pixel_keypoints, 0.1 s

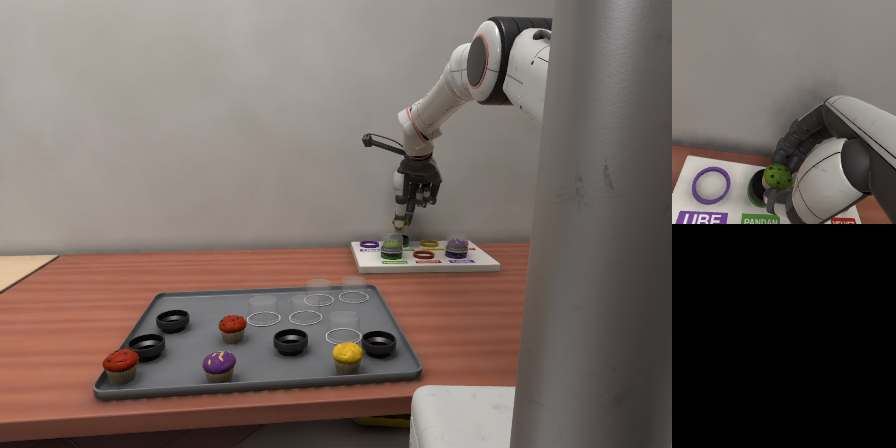R 169 -10 1185, -11 94 31, 30 -27 92, 30, tips 22 40 176, 34 91 178, 9 91 177, -14 59 84, -31 58 76. Base. Camera 1143, 0 -97 -22

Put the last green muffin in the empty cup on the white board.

R572431502563501508565496497t500503500i500498499m500499500r500500500l500500500 B500500500
